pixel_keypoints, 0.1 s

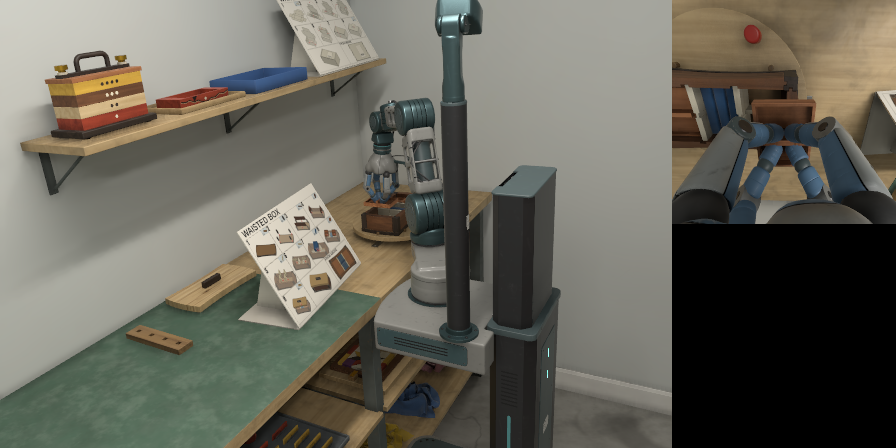R 152 -89 2082, 1 92 40, -96 11 -24, 11, tips 0 -14 157, 14 0 157, 0 16 157, -16 0 157. Base. Camera 817, -9 -93 -35

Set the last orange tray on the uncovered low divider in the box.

R548416515549465514544465516t500510495i484499491m499482491r519499490 B500500500
